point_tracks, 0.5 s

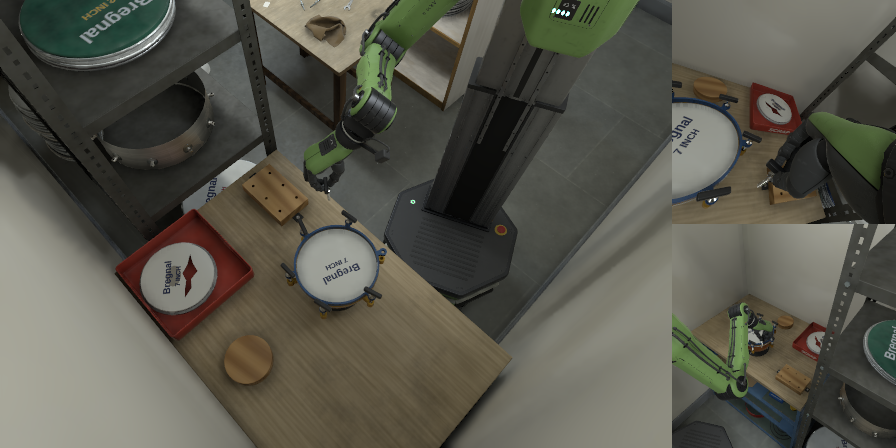R -24 -90 1032, 2 45 89, -97 21 -9, 5, tips 15 36 124, 23 57 125, 6 54 125, -10 43 55. Base. Camera 1116, 0 -46 -89
0: (321.8, 150.6, 0.925)
1: (329.5, 181.3, 1.033)
2: (318.8, 183.5, 1.031)
3: (0.015, 0.036, 0.124)
4: (0.023, 0.057, 0.125)
5: (0.006, 0.054, 0.125)
6: (-0.010, 0.043, 0.055)
base: (0.000, 0.000, 0.000)

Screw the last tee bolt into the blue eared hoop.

0: (349.0, 169.4, 0.894)
1: (353.1, 196.7, 1.005)
2: (345.5, 201.3, 1.001)
3: (0.017, 0.057, 0.115)
4: (0.021, 0.047, 0.121)
5: (0.005, 0.042, 0.119)
